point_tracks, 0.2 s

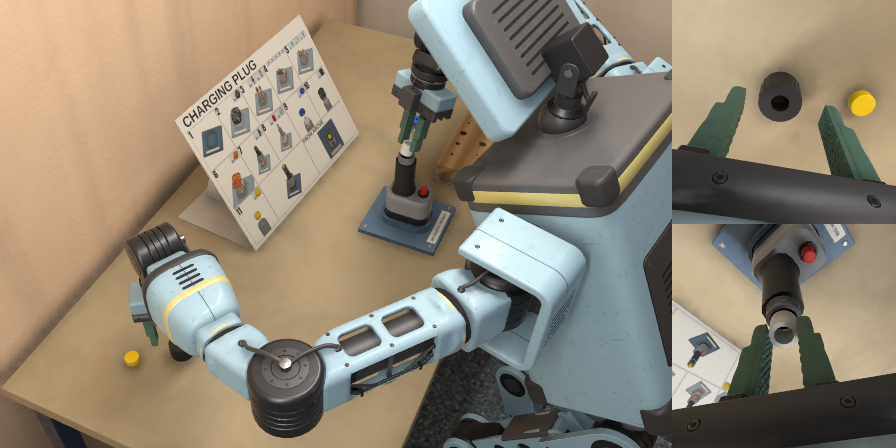R 137 -154 1398, -19 79 58, 62 56 -55, 22. L -267 186 1263, -1 70 72, -99 9 -10, 62. Base. Camera 1091, 0 -70 -71
0: (426.2, 81.8, 1.328)
1: (401.5, 134.3, 1.409)
2: (416.7, 145.6, 1.386)
10: (164.2, 288.5, 1.177)
11: (150.6, 336.7, 1.258)
12: (200.0, 331.4, 1.267)
base: (0.000, 0.000, 0.000)

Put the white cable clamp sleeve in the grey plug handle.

0: (424.0, 83.7, 1.327)
1: (405.9, 138.3, 1.407)
2: (413.2, 143.7, 1.396)
10: (164.3, 288.3, 1.177)
11: (150.7, 336.5, 1.259)
12: (200.1, 331.2, 1.267)
